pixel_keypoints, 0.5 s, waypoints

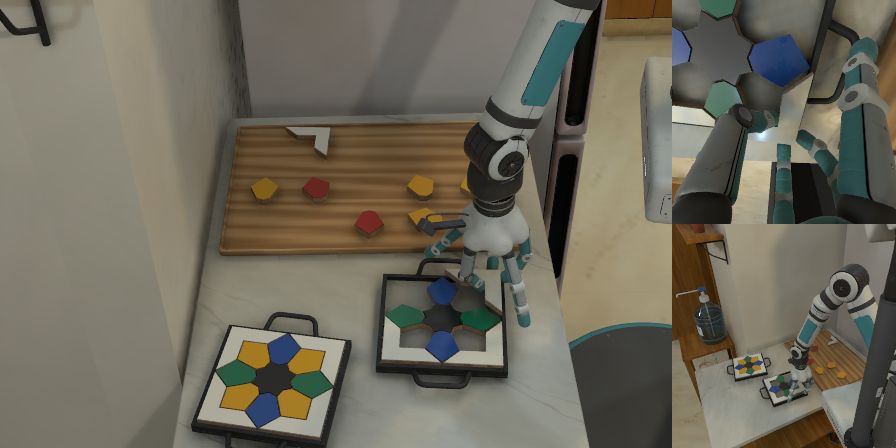R 238 80 1527, 8 72 69, 76 -48 43, 28, tips 0 -22 147, 99 -32 140, 13 18 146, -13 18 147, -97 -32 141. Base. Camera 1138, -4 -74 -67

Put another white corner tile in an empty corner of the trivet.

R656493505644587505660572502t500505498i504499497m497496498r503496498l500500500 B500500500
